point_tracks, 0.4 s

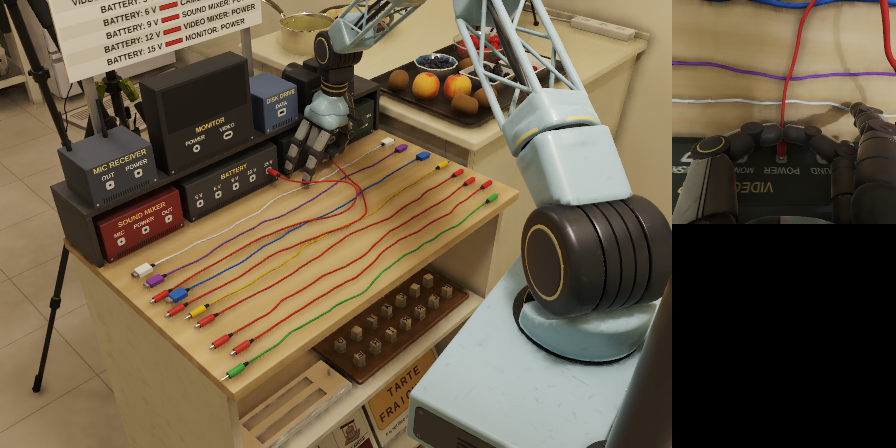R -22 -160 1586, -10 78 61, -69 39 -61, 0, tips 0 -13 158, 30 95 176, 0 8 161, -30 94 177. Camera 832, 0 -81 -59
0: (330.4, 112.2, 1.512)
1: (328.5, 155.2, 1.592)
2: (322.7, 157.9, 1.580)
3: (0.000, -0.013, 0.158)
4: (0.030, 0.095, 0.176)
5: (0.000, 0.008, 0.161)
6: (-0.030, 0.094, 0.177)

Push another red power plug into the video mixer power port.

0: (330.2, 109.2, 1.508)
1: (327.6, 152.1, 1.588)
2: (321.9, 154.8, 1.576)
3: (0.000, -0.004, 0.153)
4: (0.030, 0.094, 0.176)
5: (0.000, -0.008, 0.151)
